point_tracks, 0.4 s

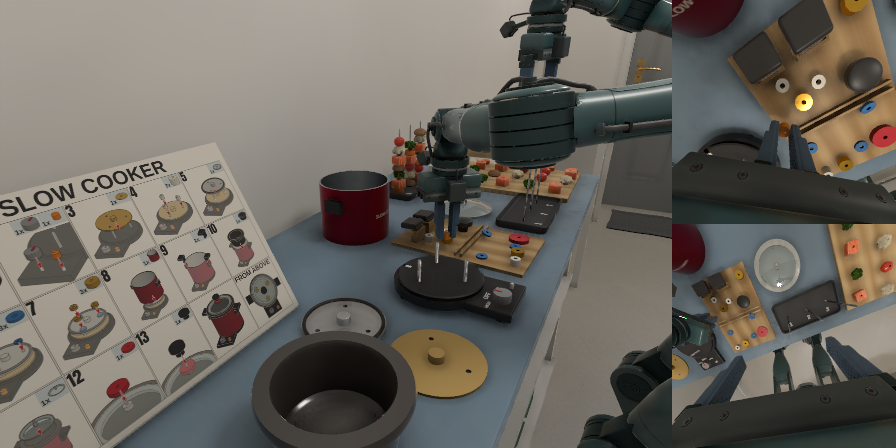R 409 -258 864, 4 92 38, 70 -30 65, 110. L 219 15 842, 4 93 37, 99 -10 12, 15. Base. Camera 399, -4 -92 -38
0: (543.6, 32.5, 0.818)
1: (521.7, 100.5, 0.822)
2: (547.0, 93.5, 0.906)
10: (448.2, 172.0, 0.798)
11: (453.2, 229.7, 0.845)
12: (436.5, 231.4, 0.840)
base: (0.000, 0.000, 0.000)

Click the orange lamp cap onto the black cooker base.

0: (543.8, 32.4, 0.818)
1: (521.9, 100.4, 0.822)
2: (547.2, 93.4, 0.906)
10: (483.4, 175.0, 0.709)
11: (483.0, 239.7, 0.755)
12: (472.4, 240.9, 0.752)
